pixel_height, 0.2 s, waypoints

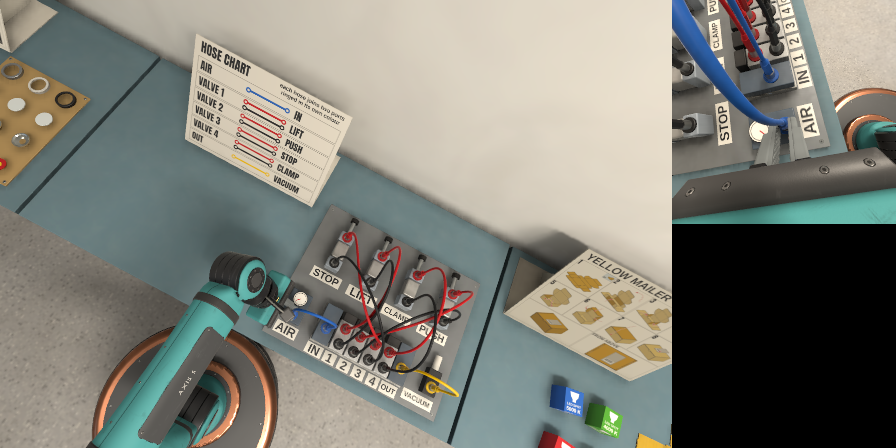R 36 876 56, 49 84 -24, -45 0 -89, 13. Base. Camera 961, 16 94 31, 99 -17 0

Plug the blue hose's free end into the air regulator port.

R289312071500500501487 B501499500
